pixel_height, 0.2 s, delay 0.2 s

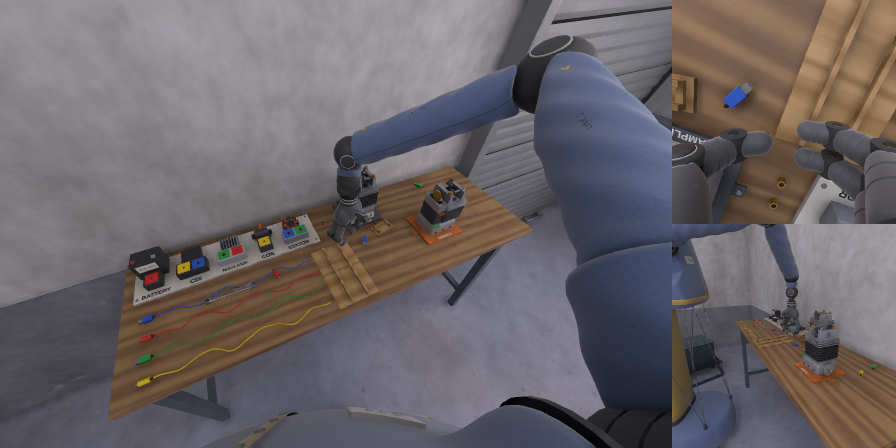R 41 736 606, 1 100 -1, -73 0 -69, 23, tips 0 -23 159, 15 22 160, -15 22 160. Base. Head -4 47. Camera 796, 0 74 67, 100 0 0

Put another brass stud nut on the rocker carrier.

R331228033501440501500t500500500i500500500m500501500 B500500500 E501500
